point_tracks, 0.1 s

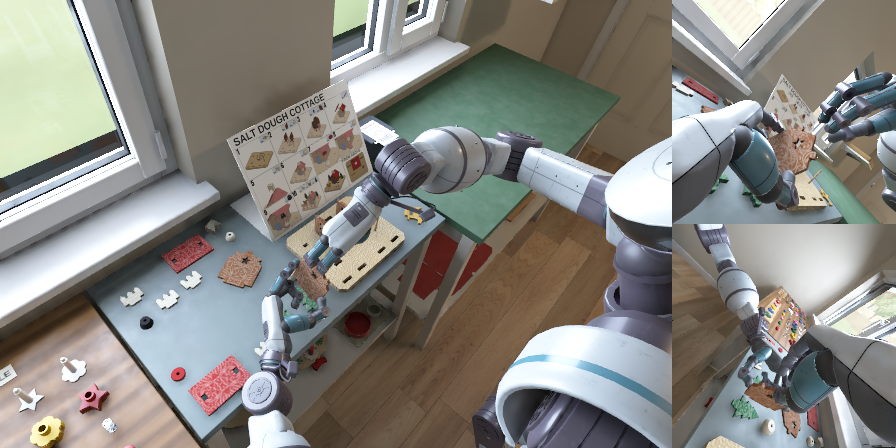R -16 77 908, -37 57 74, -67 39 -63, 21, tips 22 37 153, 30 79 155, 5 78 154. L -55 146 980, 68 -45 58, 67 70 -24, 49, tips 23 -20 139, 31 -126 154, 9 -54 93. Base. Camera 926, 6 -66 -75
0: (349.6, 227.7, 0.819)
1: (333.8, 255.2, 0.921)
2: (320.7, 263.9, 0.895)
3: (0.022, 0.037, 0.153)
4: (0.030, 0.079, 0.155)
5: (0.005, 0.078, 0.154)
10: (270.6, 317.5, 0.910)
11: (321.0, 298.3, 0.971)
12: (300.9, 275.9, 0.988)
13: (0.023, -0.020, 0.139)
14: (0.031, -0.126, 0.154)
15: (0.009, -0.054, 0.093)
base: (0.000, 0.000, 0.000)

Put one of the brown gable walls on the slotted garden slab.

0: (348.7, 229.4, 0.824)
1: (333.1, 256.6, 0.925)
2: (319.9, 265.3, 0.899)
10: (273.1, 318.5, 0.912)
11: (322.5, 297.6, 0.973)
12: (302.9, 276.7, 0.990)
13: (0.024, -0.021, 0.139)
14: (0.031, -0.122, 0.155)
15: (0.009, -0.055, 0.093)
